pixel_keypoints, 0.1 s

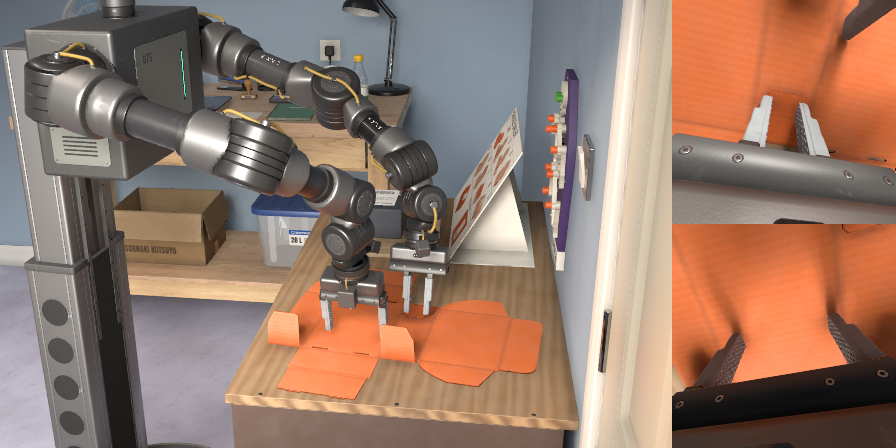R 38 194 1630, 8 84 54, 96 9 -28, 96. L 160 163 1686, -4 99 15, -96 -9 28, 28. Base. Camera 785, -2 -93 -36

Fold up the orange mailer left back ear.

R515584503488654503549666502 L581533502566620503589624503
